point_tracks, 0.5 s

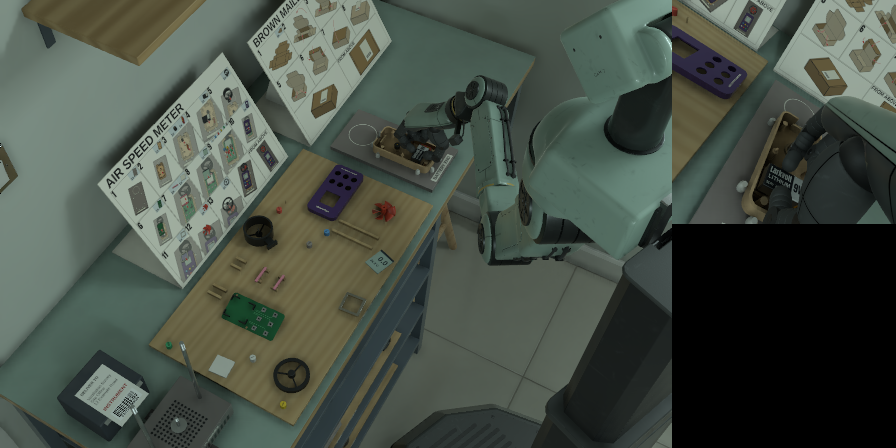R 192 -162 1932, -2 63 77, -83 -44 33, 10, tips 22 35 129, 24 74 131, 8 54 76, -14 52 67. Base. Camera 2288, -1 -59 -81
0: (423.4, 115.1, 1.839)
1: (423.7, 155.7, 1.927)
2: (412.5, 150.4, 1.937)
3: (0.022, 0.035, 0.129)
4: (0.024, 0.074, 0.131)
5: (0.008, 0.054, 0.076)
6: (-0.014, 0.052, 0.067)
base: (0.000, 0.000, 0.000)

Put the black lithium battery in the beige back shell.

0: (423.1, 115.6, 1.840)
1: (421.6, 155.2, 1.930)
2: (414.1, 151.7, 1.937)
3: (0.022, 0.041, 0.126)
4: (0.025, 0.068, 0.128)
